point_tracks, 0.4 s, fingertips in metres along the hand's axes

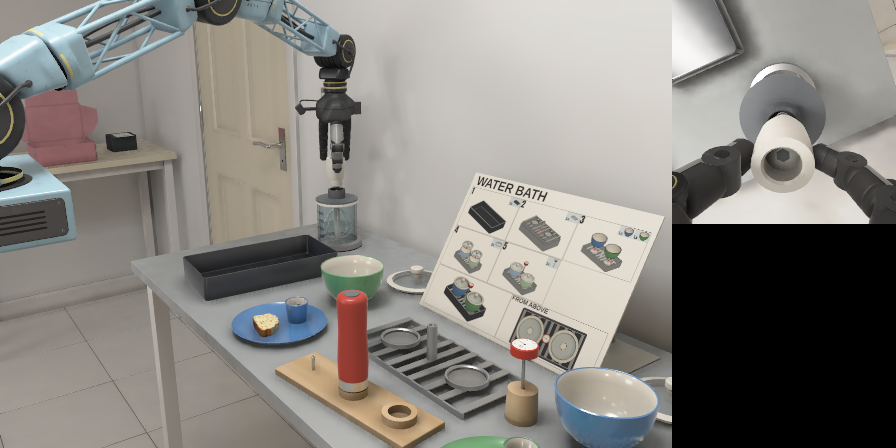R 1 -164 1743, 2 96 29, -5 -29 96, 42, tips 0 -34 175, 30 99 175, 0 30 178, -30 96 176. Camera 571, -2 -96 -29
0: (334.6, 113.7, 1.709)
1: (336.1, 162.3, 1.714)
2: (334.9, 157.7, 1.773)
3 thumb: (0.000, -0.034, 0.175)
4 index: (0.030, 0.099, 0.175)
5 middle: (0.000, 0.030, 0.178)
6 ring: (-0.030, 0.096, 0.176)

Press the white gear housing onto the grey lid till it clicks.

0: (335.0, 120.8, 1.715)
1: (336.3, 168.7, 1.726)
2: (335.4, 165.2, 1.770)
3 thumb: (0.000, 0.007, 0.157)
4 index: (0.030, 0.095, 0.176)
5 middle: (0.000, -0.029, 0.143)
6 ring: (-0.030, 0.095, 0.176)
